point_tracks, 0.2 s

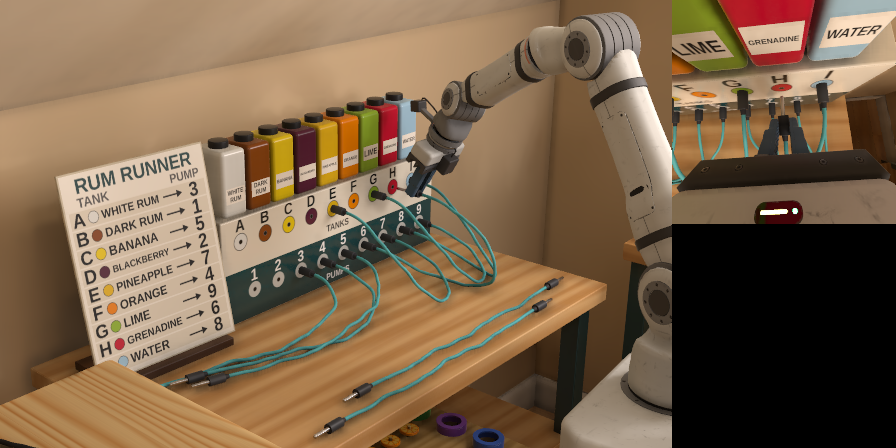R 160 -70 2050, -36 71 61, 68 -26 69, 15. Base. Camera 799, -1 -94 -34
0: (440.1, 142.7, 1.977)
1: (409.4, 189.9, 2.039)
2: (420.2, 185.9, 2.062)
base: (0.000, 0.000, 0.000)

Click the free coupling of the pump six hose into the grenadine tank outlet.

0: (437.0, 142.2, 1.982)
1: (408.9, 188.4, 2.048)
2: (415.2, 186.1, 2.062)
